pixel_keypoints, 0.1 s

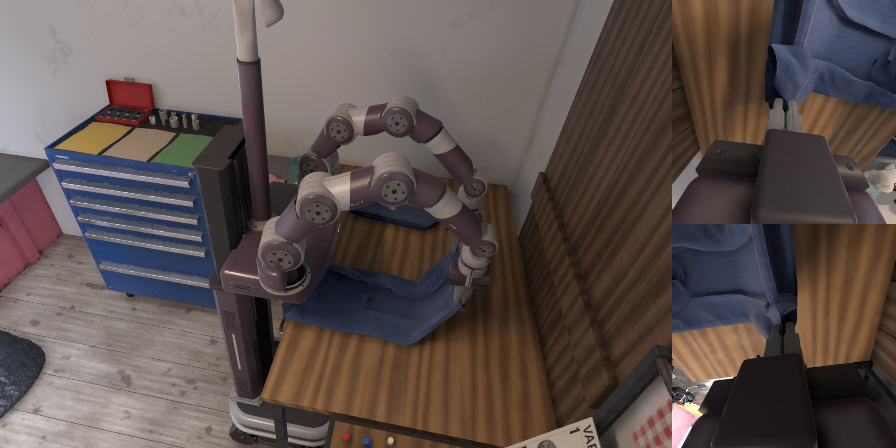R 331 195 1139, -2 71 70, 98 15 -12, 7. L 366 72 1291, -6 82 57, -98 -15 12, 6. Base. Camera 1865, 3 -77 -64

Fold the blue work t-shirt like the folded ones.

R631563500614604500627608499 L627484500612532500623534499 B464502501
